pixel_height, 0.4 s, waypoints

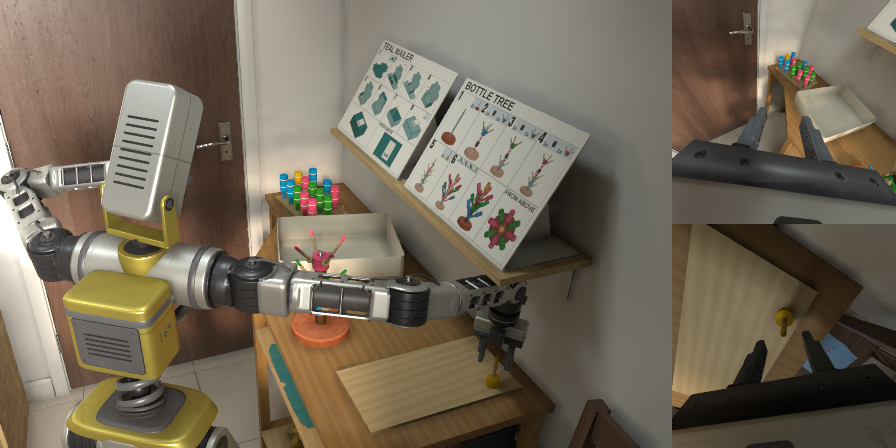R 380 950 1106, -1 100 2, 89 2 -46, 50. L -410 669 1490, 32 46 83, 93 0 -36, 46. Base. Camera 1047, 1 47 88, 100 -1 0

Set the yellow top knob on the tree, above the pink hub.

R497354100498504498500 L178178377500500500500 B500500500
